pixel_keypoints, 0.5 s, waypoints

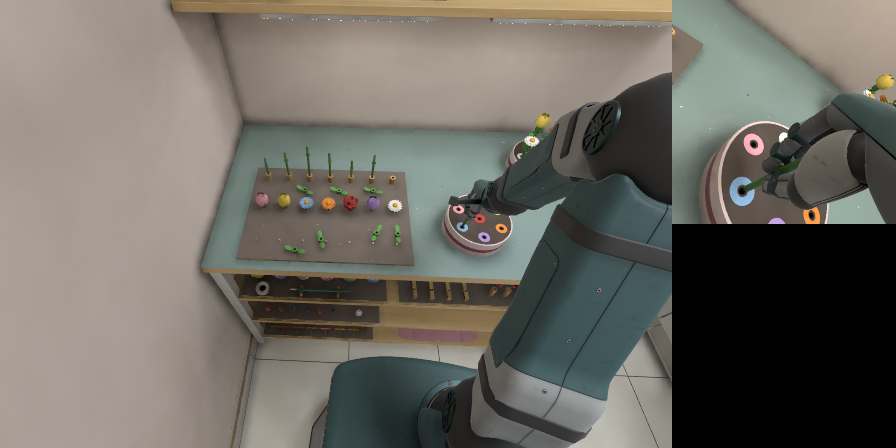R 341 -27 829, 0 57 82, 34 -77 54, 0, tips 15 40 124, 24 54 126, 7 54 126. Camera 790, 0 -57 -82

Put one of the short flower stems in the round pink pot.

R645451539627500534628491534t500502499i500499500m500499500
